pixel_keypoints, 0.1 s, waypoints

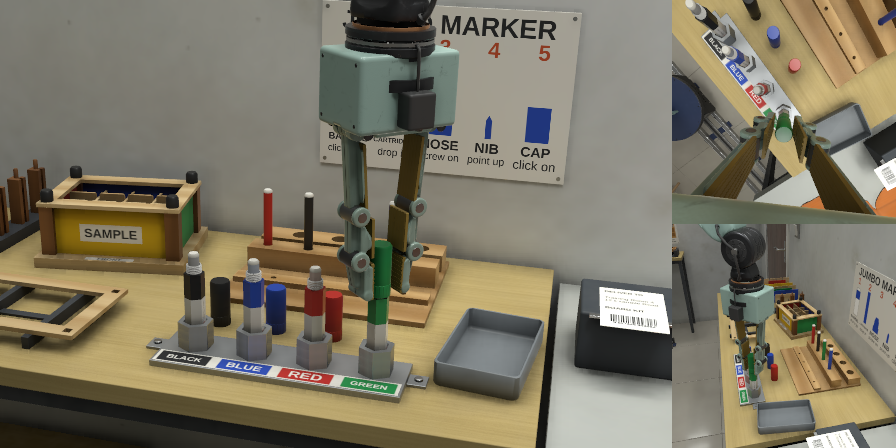R 47 51 1003, -3 94 33, 86 -15 49, 33. Camera 508, 2 -94 -33

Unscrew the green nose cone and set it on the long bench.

R547409500518569512567569488
